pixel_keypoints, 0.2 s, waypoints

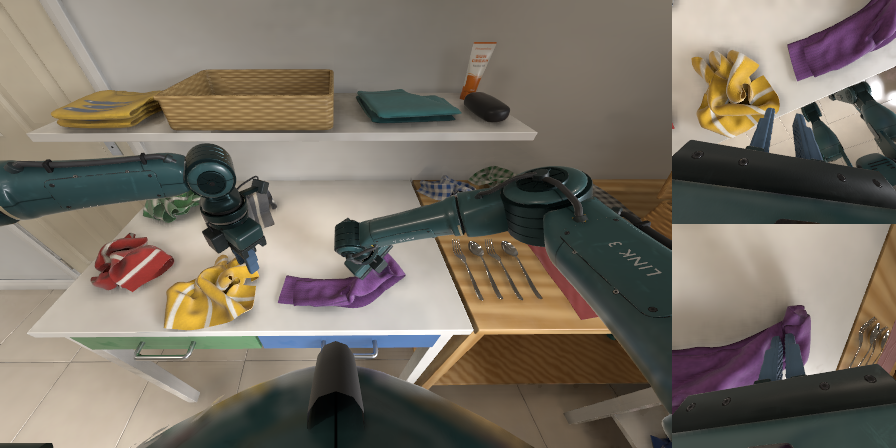R 120 112 647, 45 39 80, 67 -74 -1, 6. L -179 77 481, 0 73 68, 78 43 -46, 26. Base. Head 0 43. Camera 1369, 0 -73 -68

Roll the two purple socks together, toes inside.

R528540499538568500547552500 L393489500 B500500500 E501499
